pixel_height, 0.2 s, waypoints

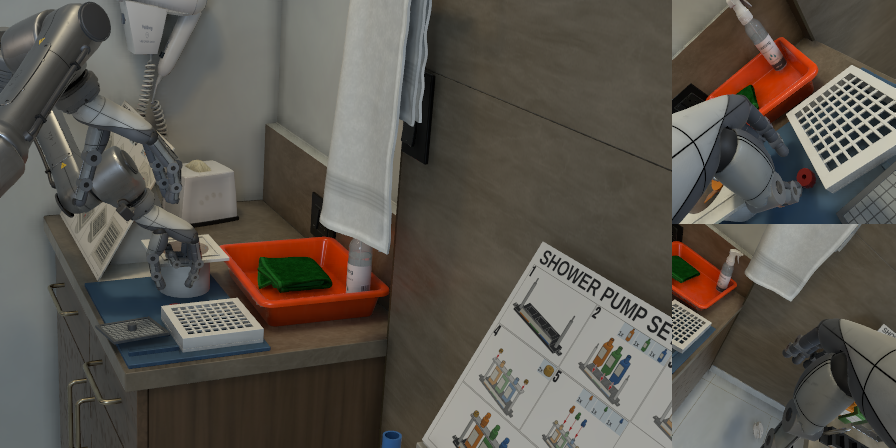R -265 456 1431, 0 100 0, 93 0 36, 104, tips 9 -10 133, 25 112 135, 7 113 135, -11 113 131. L -250 748 1838, 0 100 0, -93 0 -37, 19, tips 15 -26 134, 17 -76 135, 7 -47 80, -11 -44 72. Base. Camera 818, 2 32 95, 100 -6 0

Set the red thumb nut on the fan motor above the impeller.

R123192362500500500500 L174292046500500500499t499500500i500499500m500500500r500500500 B500499500
